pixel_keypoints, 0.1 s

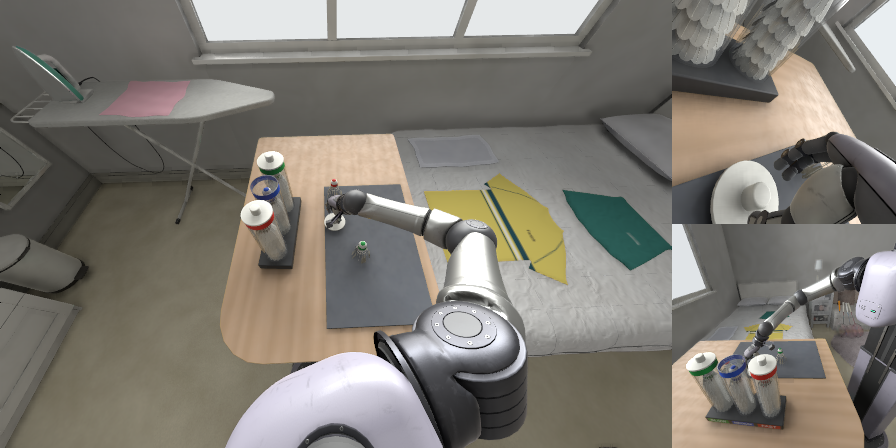R -5 -32 817, -1 54 84, -49 -74 47, 42, tips 13 12 105, 20 67 105, 5 66 105, -8 34 56. Base. Head -21 57. Camera 734, 0 -54 -84

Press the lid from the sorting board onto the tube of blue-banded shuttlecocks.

R498455503503497500493476506t500500500i500500500m500500500r500500500 B500500500
